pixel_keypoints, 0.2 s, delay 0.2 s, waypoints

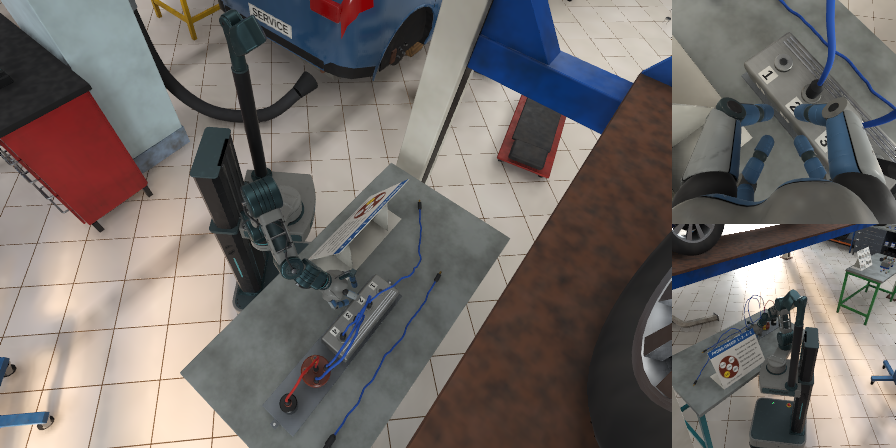R 49 249 1335, 54 37 75, -45 88 -11, 47, tips 0 -32 158, 32 0 158, 0 34 158, -34 0 158. Base. Camera 1363, 4 -51 -86

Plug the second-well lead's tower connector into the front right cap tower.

R492587501514588502507608503t500500500i501500500m500498499r501500500 B501500500
